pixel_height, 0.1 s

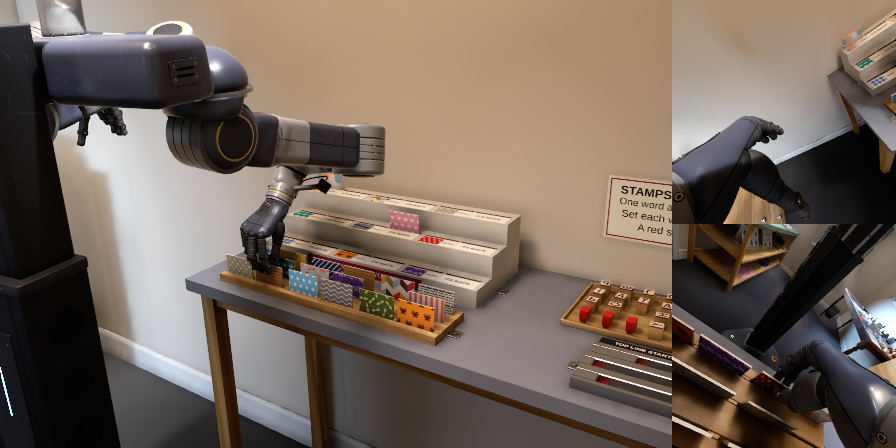R -169 531 1256, -4 100 -5, -60 -7 -80, 4, tips 15 37 125, 24 56 126, 6 57 126, -9 40 66, -22 39 60. L -537 270 1431, 0 100 0, -48 0 -88, 96, tips 15 12 123, 21 -106 124, 4 -106 125, -13 -107 122, -28 -104 102. Base. Camera 589, -2 33 94, 100 5 0

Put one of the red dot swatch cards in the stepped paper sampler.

R267265060500500500496t500505500i500494500m500494500r500500500l500500500 L101134320500500500500 B500500500
